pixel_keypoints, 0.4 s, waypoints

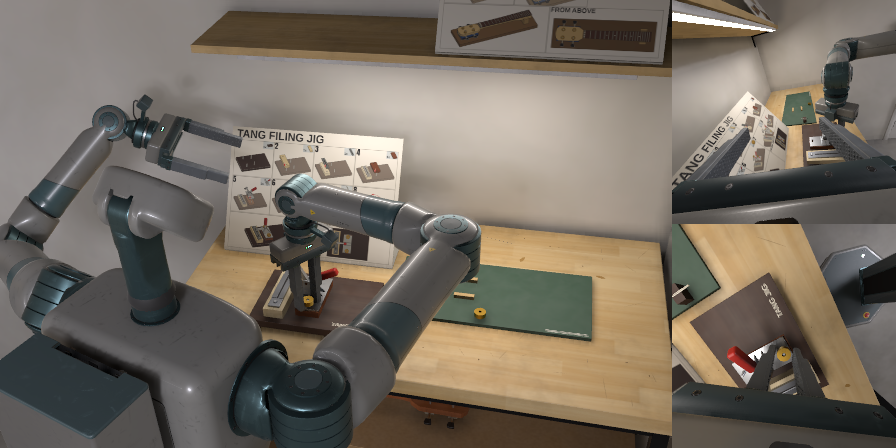R -60 161 1680, 5 83 55, -80 37 -48, 31. L -228 -140 1702, 96 28 9, -11 62 -78, 128. Base. Camera 1114, -6 -83 -55

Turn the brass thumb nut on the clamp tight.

R467543500479607497464617502 L340377500386431500401374500 B500501500
